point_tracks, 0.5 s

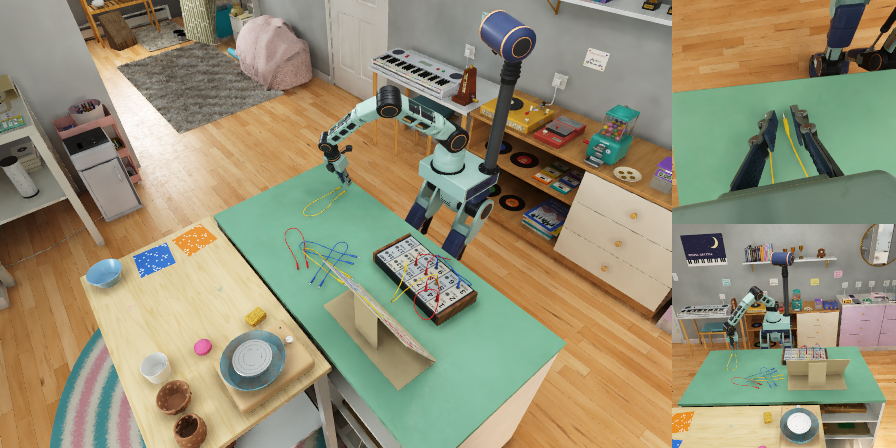R 45 -207 2073, 30 51 81, 72 44 -54, 26. Base. Camera 1342, -6 -73 -68
0: (337.0, 164.2, 1.976)
1: (341.0, 177.9, 2.085)
2: (348.0, 181.6, 2.060)
base: (0.000, 0.000, 0.000)

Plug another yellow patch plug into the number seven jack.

0: (334.1, 168.2, 1.976)
1: (339.7, 179.8, 2.088)
2: (346.6, 183.6, 2.063)
